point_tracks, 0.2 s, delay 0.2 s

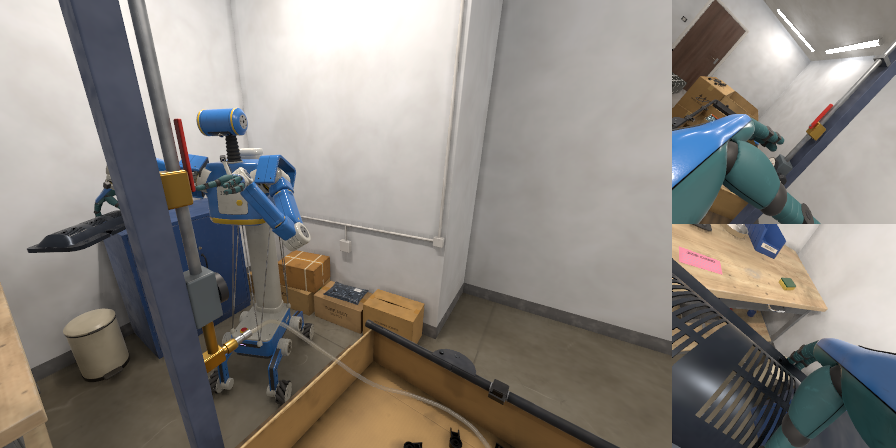R -947 -26 1194, 17 92 35, -98 13 12, 96, tips 14 -23 117, 22 111 121, 4 113 122. L -350 -103 798, -47 33 -82, -87 -6 48, 96, tips 15 12 123, 21 -106 124, 4 -106 125. Base. Camera 552, -3 -94 -33
0: (99.9, 189.7, 1.152)
1: (125.1, 215.0, 1.187)
2: (101.0, 218.7, 1.201)
3: (0.014, -0.023, 0.117)
4: (0.022, 0.111, 0.121)
5: (0.004, 0.113, 0.122)
10: (243.4, 178.5, 0.896)
11: (199.3, 187.0, 0.826)
12: (226.3, 186.7, 0.770)
13: (0.015, 0.012, 0.123)
14: (0.021, -0.106, 0.124)
15: (0.004, -0.106, 0.125)
base: (0.000, 0.000, 0.000)

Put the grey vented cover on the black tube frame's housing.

0: (100.0, 189.4, 1.153)
1: (125.1, 214.6, 1.187)
2: (101.1, 218.4, 1.201)
3: (0.014, -0.002, 0.123)
4: (0.020, 0.094, 0.126)
5: (0.005, 0.100, 0.124)
10: (243.5, 178.3, 0.897)
11: (199.3, 186.7, 0.826)
12: (226.4, 186.5, 0.771)
base: (-0.002, 0.005, 0.245)
